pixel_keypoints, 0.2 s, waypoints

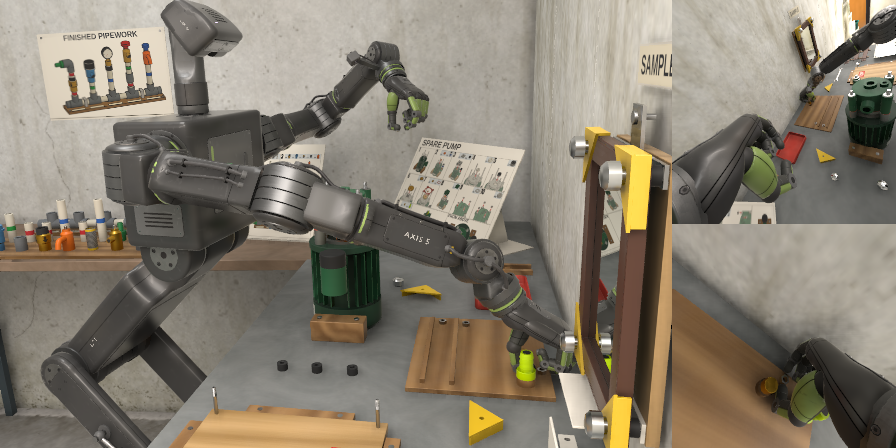R 323 239 945, 5 97 25, 99 -1 -17, 9, tips 17 30 106, 18 65 108, 6 44 74, -10 40 66, -22 39 59. L 151 -206 1361, -4 100 1, -56 -3 83, 8, tips 18 -30 106, 18 -64 108, 6 -44 74, -10 -40 66, -22 -39 60. Base. Camera 487, -5 -97 -25

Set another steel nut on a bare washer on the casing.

R706620500696726499711727500t500505500i499500500m500500499r500500499l500500500 L568283500560363502570362498t500500500i500500500m500500500r500500500l500500500 B500500500
